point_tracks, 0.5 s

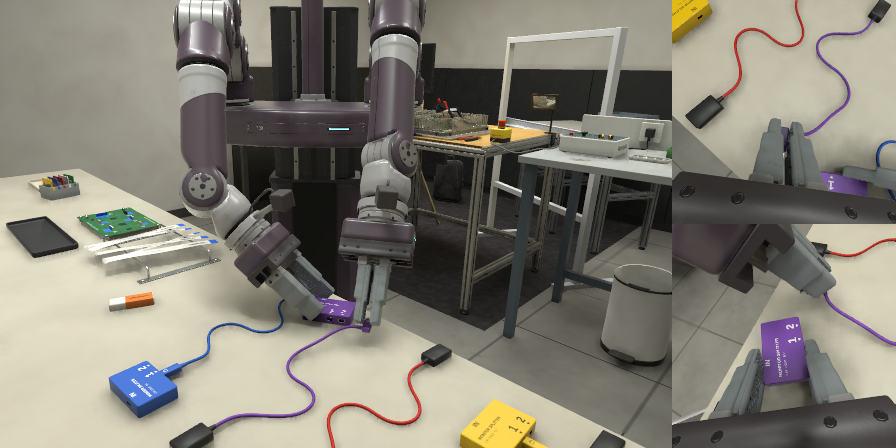R -26 109 689, 72 69 3, -26 31 -91, 44. L 41 117 619, -16 94 -30, -97 -9 24, 9. Camera 344, 1 -95 -31
0: (255.9, 241.2, 0.686)
1: (323.0, 289.0, 0.718)
2: (309.7, 309.2, 0.660)
10: (379.2, 226.1, 0.655)
11: (355.9, 312.1, 0.623)
12: (378.3, 315.1, 0.616)

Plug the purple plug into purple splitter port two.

0: (256.4, 241.4, 0.686)
1: (322.1, 291.0, 0.714)
2: (310.9, 308.0, 0.665)
10: (358.8, 226.8, 0.664)
11: (338.3, 312.1, 0.630)
12: (353.1, 314.1, 0.625)
